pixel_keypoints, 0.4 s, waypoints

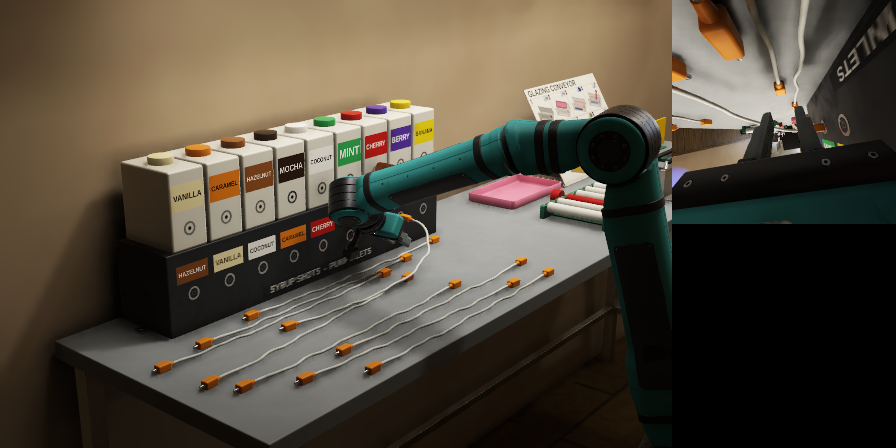R 138 34 2040, 50 36 79, -80 -17 58, 28. Camera 700, -2 -95 -30

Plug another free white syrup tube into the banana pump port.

R542513512575545513557539512
